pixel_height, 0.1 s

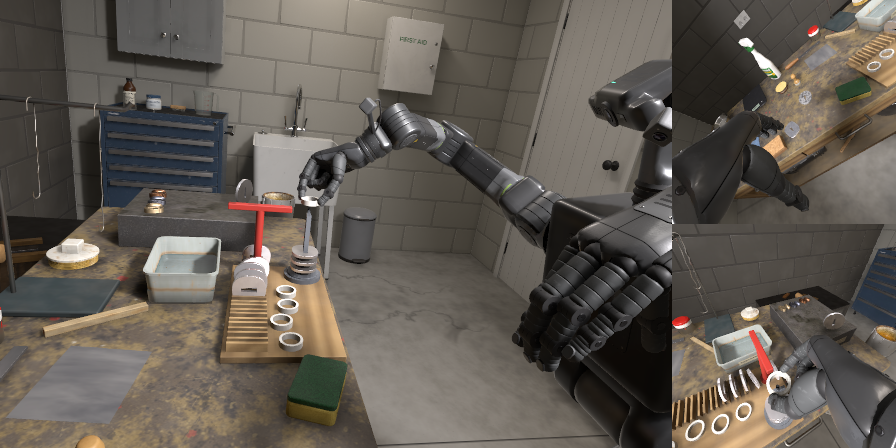R -22 224 831, -33 82 -47, -82 0 58, 21, tips 15 20 125, 15 68 126, 6 44 66, -10 42 59, -22 41 53. L 232 173 302, 0 100 0, 99 0 16, 96, tips 15 12 123, 21 -106 124, 4 -106 125, -13 -107 122, -28 -104 102. Base. Camera 411, 4 32 95, 99 -12 0

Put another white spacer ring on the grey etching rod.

R309201175500500500485t500504500i500495499m500500500l500500500 L592337238 B500500500
